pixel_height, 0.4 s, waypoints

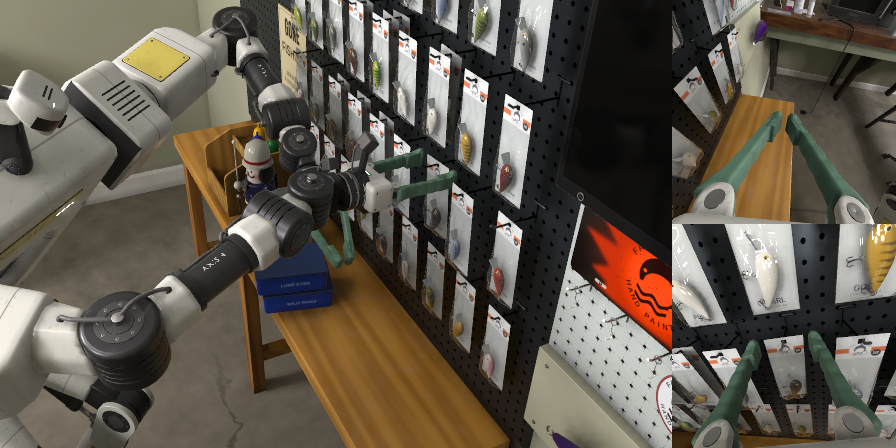R 167 619 1073, 85 7 52, 52 0 -85, 75. L 12 810 1068, 36 50 -79, -91 0 -42, 7. Camera 1093, 0 56 83, 100 0 0

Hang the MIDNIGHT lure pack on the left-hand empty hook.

R398176475500499500540 L330247297500500500560
